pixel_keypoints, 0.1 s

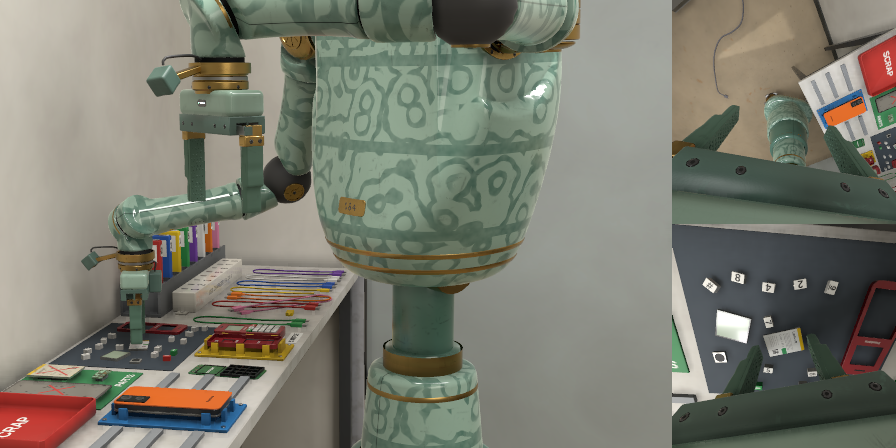R -363 199 1747, 0 99 16, -13 -16 98, 58. L -130 -32 1091, 0 99 16, -61 -12 78, 110. Base. Camera 503, 0 -99 -16

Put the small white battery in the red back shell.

R300573501301677501304660501 L384300500 B500500500
